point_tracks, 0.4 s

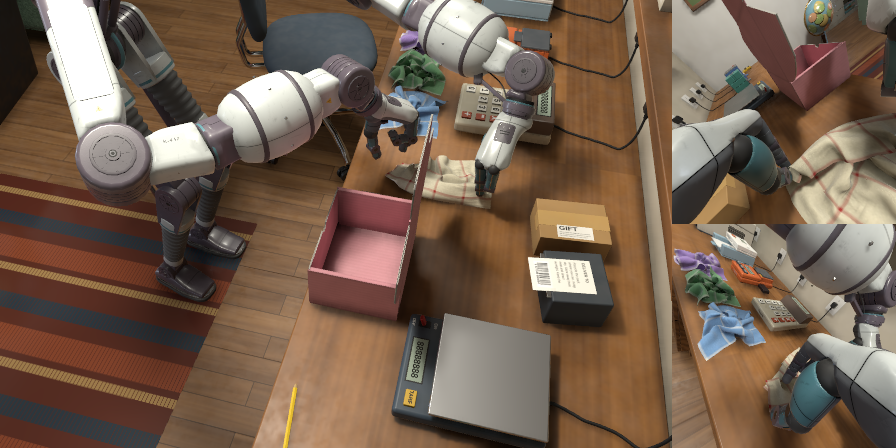R 121 -168 1364, 0 66 75, 94 -26 23, 25, tips 22 26 153, 22 89 155, 9 55 93. L 317 -80 1324, -1 66 76, 40 -69 60, 0, tips 20 -47 153, 25 -66 155, 9 -56 79. Base. Camera 1743, 0 -66 -75
0: (393.5, 103.6, 1.274)
1: (380.1, 149.6, 1.359)
2: (398.9, 144.9, 1.369)
3: (0.022, 0.026, 0.153)
4: (0.022, 0.089, 0.155)
5: (0.009, 0.055, 0.093)
10: (493.8, 143.9, 1.233)
11: (483.5, 182.9, 1.330)
12: (481.2, 188.9, 1.318)
13: (0.020, -0.047, 0.153)
14: (0.025, -0.066, 0.155)
15: (0.009, -0.056, 0.079)
base: (0.000, 0.000, 0.000)

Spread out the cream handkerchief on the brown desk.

0: (396.6, 103.1, 1.276)
1: (383.4, 147.7, 1.364)
2: (401.6, 145.6, 1.369)
3: (0.022, 0.030, 0.153)
4: (0.023, 0.085, 0.154)
10: (493.7, 143.8, 1.233)
11: (483.6, 182.8, 1.330)
12: (481.2, 188.9, 1.318)
13: (0.022, -0.060, 0.149)
14: (0.027, -0.052, 0.151)
